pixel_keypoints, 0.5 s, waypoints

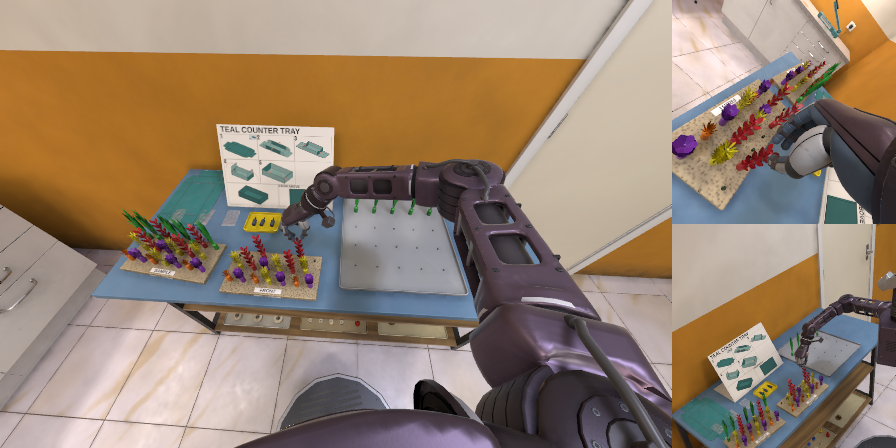R -107 33 620, 0 64 77, -100 1 -1, 13, tips 13 26 104, 20 51 106, 5 52 105, -9 34 55, -18 33 50. Base. Head -12 50. Camera 647, 0 -64 -77

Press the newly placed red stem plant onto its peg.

R454473511466519509457518510t500505500i499494499m500494500r500500500l500500500
